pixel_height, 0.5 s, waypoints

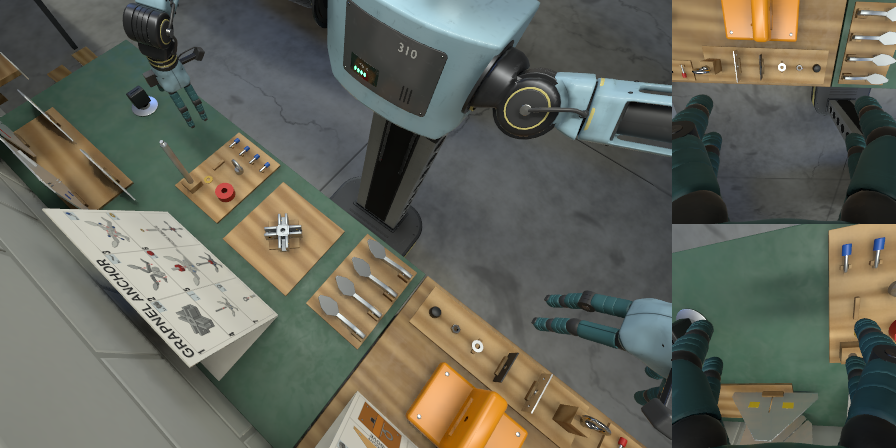R -374 682 619, -11 99 8, 65 13 -75, 112, tips 19 -66 131, 19 66 131, -19 66 131, -19 -66 131. L 333 427 19, 0 100 0, -77 0 63, 112, tips 19 66 131, 19 -66 131, -19 -66 131, -19 66 131. Base. Camera 843, 3 92 38, 100 -3 0

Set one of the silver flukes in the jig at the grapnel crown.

R230126064493484487500t500500500i500500500m500500500r500500500 L598347415500500500500
